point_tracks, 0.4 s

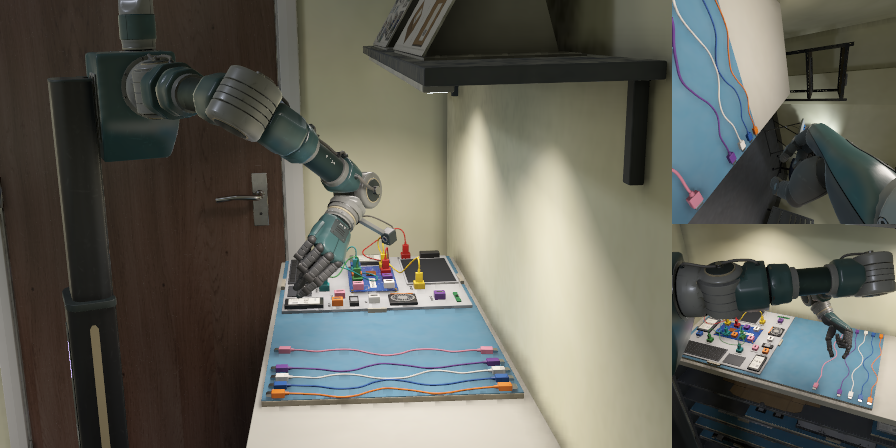R -61 113 1447, -66 75 5, 16 21 -97, 13, tips 15 27 124, 15 67 125, 6 44 74, -10 40 66, -21 39 59. Camera 593, -3 -97 -23
0: (345.5, 236.3, 1.440)
1: (299.3, 284.5, 1.463)
2: (301.5, 289.8, 1.431)
3: (0.015, 0.027, 0.124)
4: (0.015, 0.067, 0.125)
5: (0.006, 0.044, 0.074)
6: (-0.010, 0.040, 0.066)
7: (-0.021, 0.039, 0.059)

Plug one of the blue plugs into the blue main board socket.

0: (338.1, 286.8, 1.377)
1: (286.7, 330.5, 1.407)
2: (286.3, 337.3, 1.375)
4: (0.015, 0.066, 0.125)
6: (-0.010, 0.041, 0.066)
7: (-0.021, 0.039, 0.060)
